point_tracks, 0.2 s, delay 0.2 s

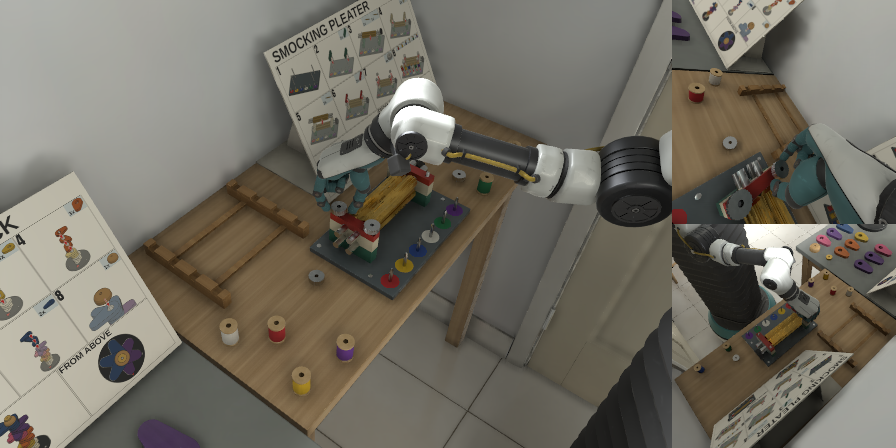R 6 -31 1005, -3 71 71, -99 -10 6, 17, tips 14 25 124, 16 69 125, 7 45 69, -10 42 62, -22 40 56. Base. Camera 789, 3 -70 -71
0: (341.5, 148.1, 0.920)
1: (349.5, 206.0, 1.003)
2: (327.8, 203.7, 1.006)
3: (0.014, 0.025, 0.124)
4: (0.016, 0.069, 0.125)
5: (0.007, 0.045, 0.069)
6: (-0.010, 0.042, 0.062)
7: (-0.022, 0.040, 0.056)
base: (0.000, 0.000, 0.000)

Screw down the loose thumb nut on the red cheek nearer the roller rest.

0: (341.4, 147.8, 0.920)
1: (345.5, 205.3, 1.004)
2: (331.6, 203.8, 1.006)
3: (0.000, 0.036, 0.124)
4: (0.030, 0.059, 0.125)
